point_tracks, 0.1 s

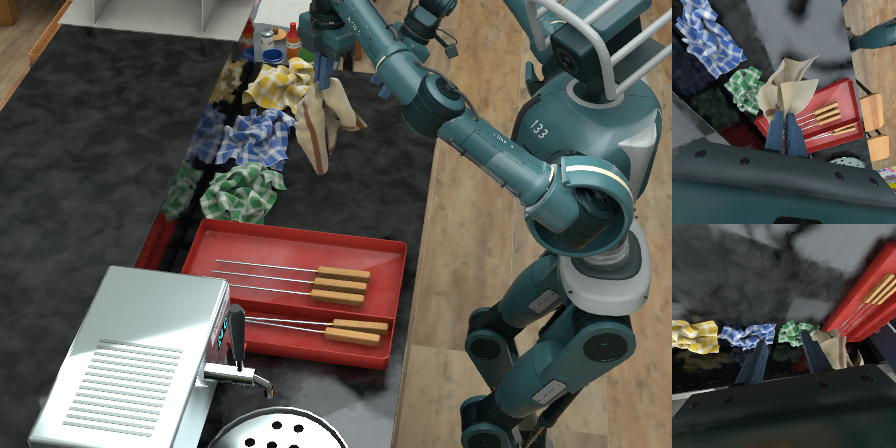R 92 -281 2026, -51 75 43, 25 60 -76, 47. L -26 -267 1863, -9 78 62, 65 52 -56, 4. Base. Camera 1359, 1 -74 -67
0: (412.5, 35.6, 1.975)
1: (375.8, 76.4, 2.052)
2: (385.1, 92.8, 2.001)
10: (326.7, 21.8, 1.788)
11: (325.2, 82.8, 1.856)
12: (317.0, 77.1, 1.870)
base: (0.000, 0.000, 0.000)

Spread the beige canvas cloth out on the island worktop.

0: (413.4, 39.9, 1.970)
1: (372.3, 79.6, 2.038)
2: (383.6, 96.2, 1.989)
10: (323.3, 21.7, 1.790)
11: (323.4, 82.9, 1.858)
12: (313.4, 77.5, 1.870)
